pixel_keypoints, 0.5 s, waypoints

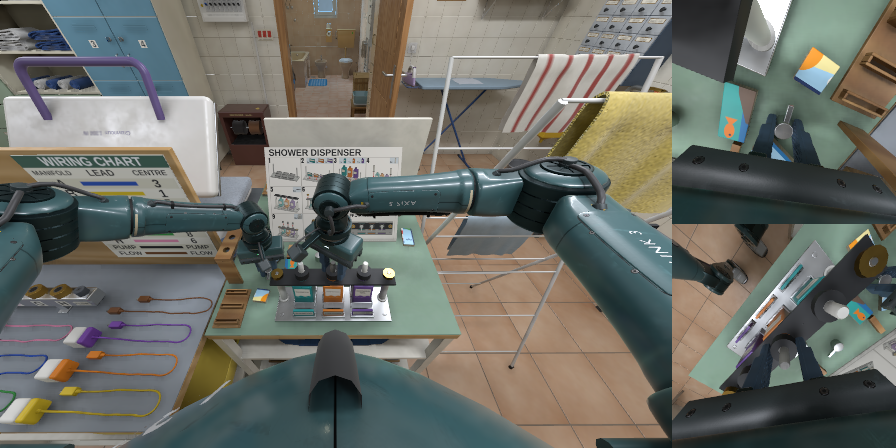R -6 106 515, 0 73 69, -83 -38 40, 33. L -195 137 653, -1 73 69, -98 12 -14, 23. Base. Head 0 44. Camera 565, 0 -72 -69

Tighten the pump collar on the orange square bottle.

R496513502501577494492556508 L423528500427570501438567499 B500500500
